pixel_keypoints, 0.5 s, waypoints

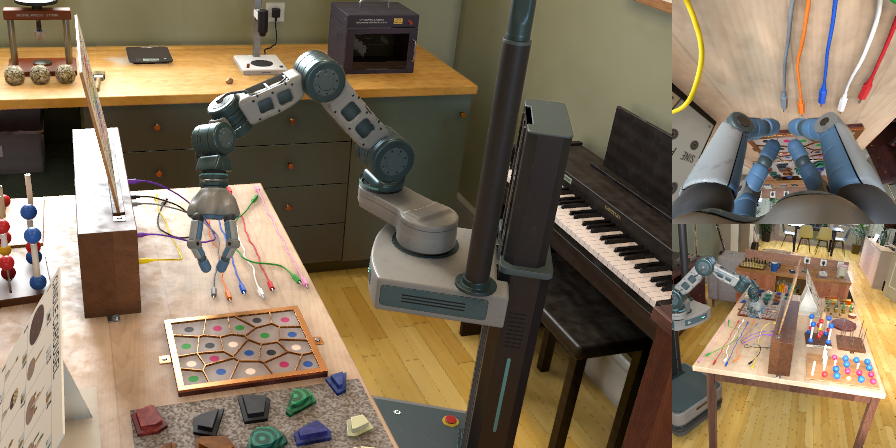R -255 84 1672, 1 100 -5, 80 -3 -59, 22, tips 0 -21 157, 21 0 158, 0 21 158, -21 0 157. Base. Camera 925, 7 -89 -45

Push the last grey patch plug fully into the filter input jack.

R376503513369586515386587514t500499500i500500500m500501500r500500500 B500500500
